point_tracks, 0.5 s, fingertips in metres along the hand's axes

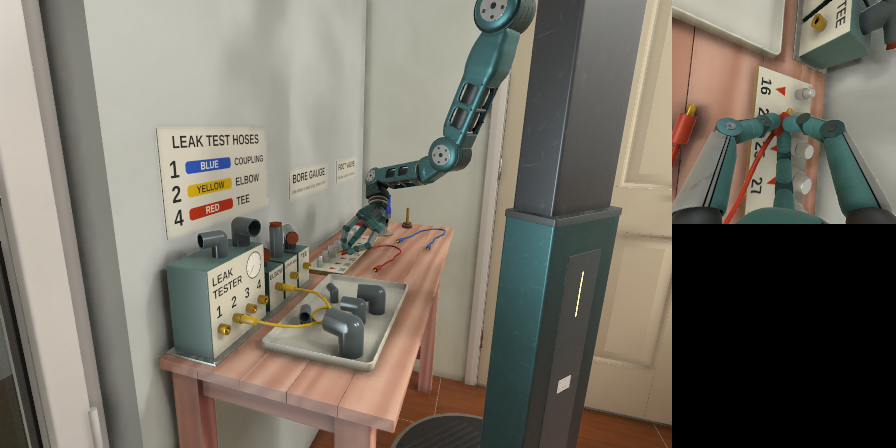R 34 72 1160, -64 76 -11, -69 -50 53, 9, tips 0 -14 151, 6 4 148, -14 8 150. Base. Camera 1211, 1 -97 -24
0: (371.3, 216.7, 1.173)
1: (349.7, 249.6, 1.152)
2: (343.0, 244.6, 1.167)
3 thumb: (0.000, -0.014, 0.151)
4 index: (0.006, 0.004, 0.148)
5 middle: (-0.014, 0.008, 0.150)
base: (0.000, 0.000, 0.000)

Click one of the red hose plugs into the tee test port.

0: (374.2, 224.1, 1.075)
1: (344.4, 255.1, 1.083)
2: (341.5, 250.7, 1.098)
3 thumb: (-0.001, -0.004, 0.146)
4 index: (0.007, 0.002, 0.148)
5 middle: (-0.005, -0.002, 0.144)
